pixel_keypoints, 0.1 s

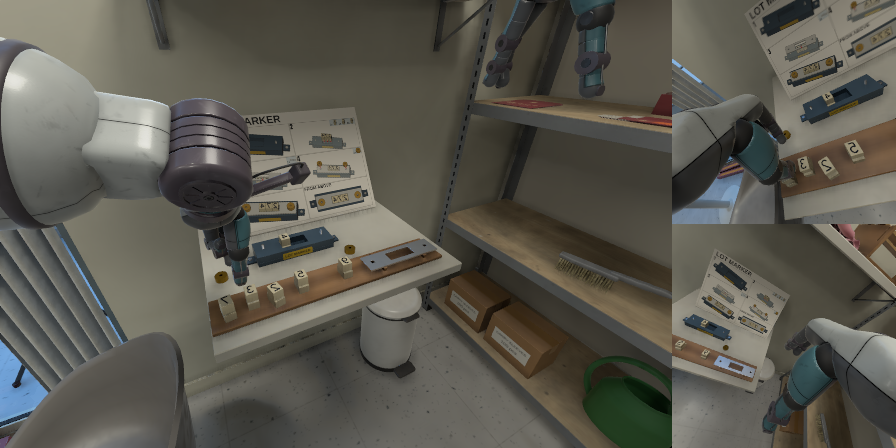R 266 -194 379, 0 86 51, -30 -49 82, 119, tips 21 -14 152, 30 130 154, 6 130 155. L -173 71 485, 0 86 52, 58 42 -70, 20, tips 22 -30 153, 23 -86 155, 9 -54 93. Camera 397, 0 -86 -51

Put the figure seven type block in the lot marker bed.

R737119501 L371481455391589455384570458t500500500i500500500m500500500
